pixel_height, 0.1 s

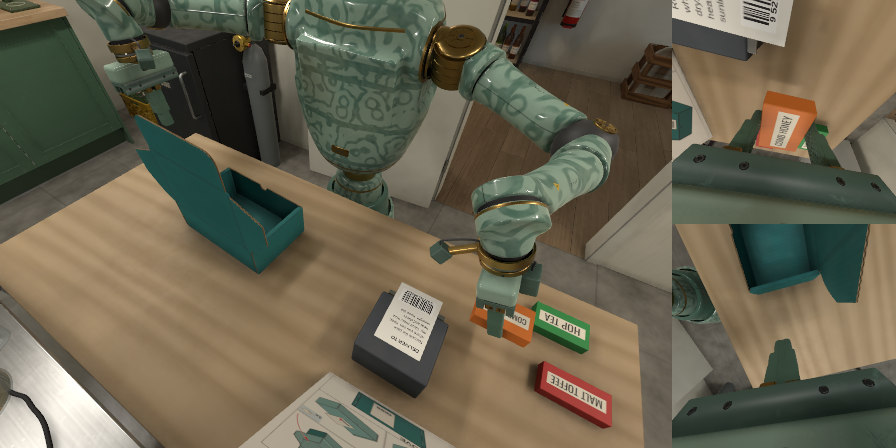R -362 347 612, 10 99 -7, -59 1 -81, 0. L 275 457 223, 28 94 -18, 52 1 85, 57. Base. Camera 550, 2 74 67, 100 -2 0

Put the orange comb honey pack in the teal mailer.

R165118202500500500501 L479290116500512500497 B500500500
